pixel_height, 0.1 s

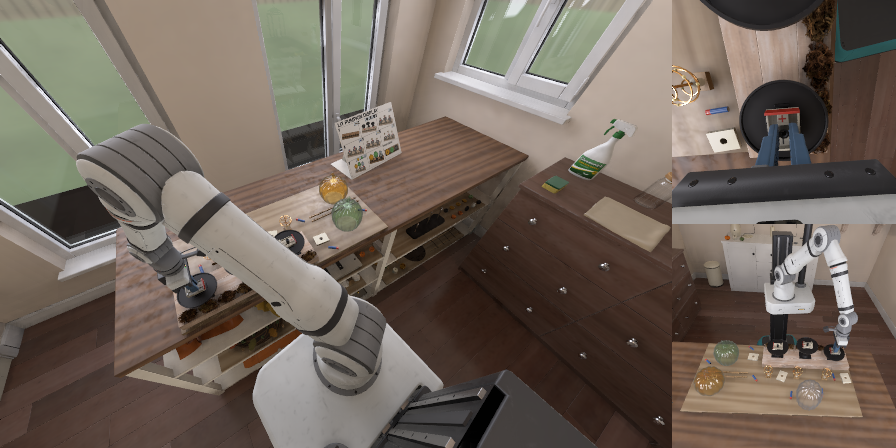R -459 682 328, -1 100 0, 53 1 -85, 12. Base. Head -40 49. Camera 791, 0 76 66, 100 0 0

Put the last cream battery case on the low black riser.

R193286104500500500488 B500500500
